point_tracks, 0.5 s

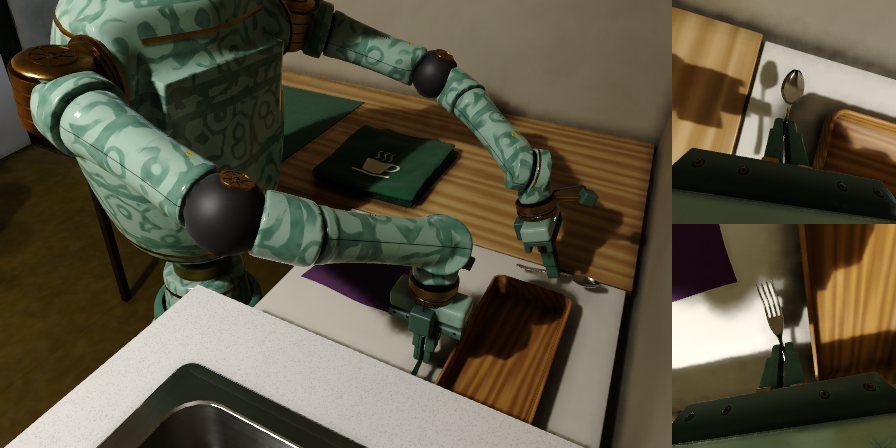R 137 199 833, -1 83 56, 88 27 -40, 5. L 407 85 1003, 36 86 36, -46 50 -73, 5. Base. Camera 1455, 0 -83 -56
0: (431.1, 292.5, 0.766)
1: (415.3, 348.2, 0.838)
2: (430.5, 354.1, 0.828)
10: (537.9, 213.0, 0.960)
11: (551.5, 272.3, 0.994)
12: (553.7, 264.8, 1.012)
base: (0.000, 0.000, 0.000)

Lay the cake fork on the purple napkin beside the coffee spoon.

0: (424.2, 272.2, 0.756)
1: (410.5, 330.3, 0.828)
2: (422.7, 335.0, 0.820)
10: (519.2, 192.9, 0.966)
11: (532.2, 253.2, 0.998)
12: (535.5, 247.8, 1.012)
